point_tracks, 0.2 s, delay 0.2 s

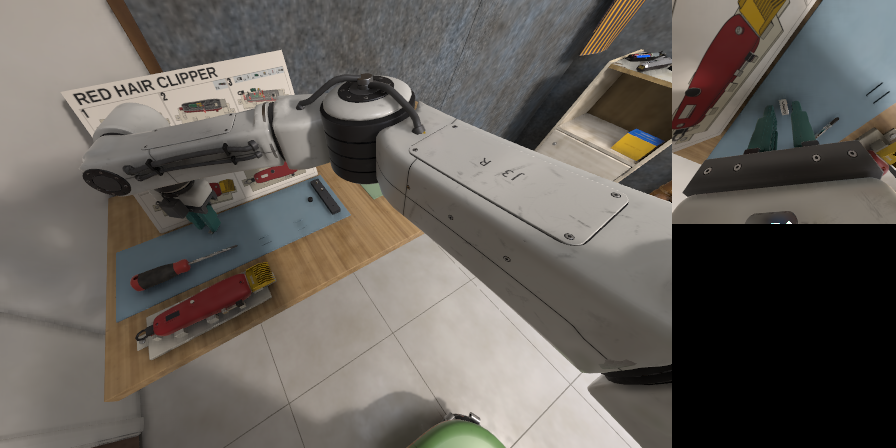R -297 -2 524, 0 58 82, 98 14 -11, 23. Base. Head -28 54. Camera 1307, 0 -58 -81
0: (176.9, 184.9, 0.426)
1: (198.0, 220.7, 0.526)
2: (215.3, 223.4, 0.522)
base: (0.000, 0.000, 0.000)
head: (-0.488, 0.950)

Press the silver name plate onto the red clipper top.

0: (182.0, 190.3, 0.438)
1: (201.2, 224.3, 0.538)
2: (218.3, 227.0, 0.534)
